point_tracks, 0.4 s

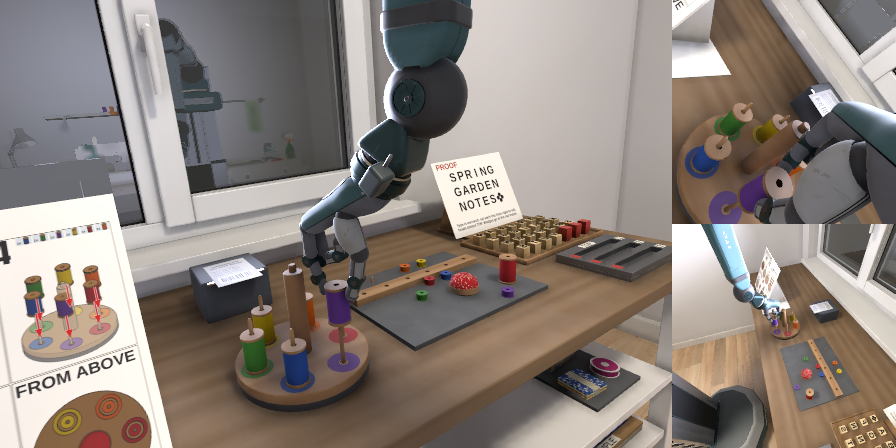R 1 76 476, 9 96 26, -81 -8 58, 14, tips 15 27 124, 15 66 125, 6 45 63. Base. Camera 323, -9 -96 -26
0: (326.5, 188.0, 0.445)
1: (347.6, 288.4, 0.466)
2: (324.8, 283.5, 0.486)
3: (0.015, 0.027, 0.124)
4: (0.015, 0.066, 0.125)
5: (0.006, 0.045, 0.063)
base: (0.000, 0.000, 0.000)

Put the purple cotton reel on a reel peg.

0: (330.8, 229.8, 0.458)
1: (346.3, 324.4, 0.483)
2: (333.2, 320.7, 0.495)
3: (0.016, 0.037, 0.122)
4: (0.016, 0.055, 0.122)
5: (0.006, 0.045, 0.062)
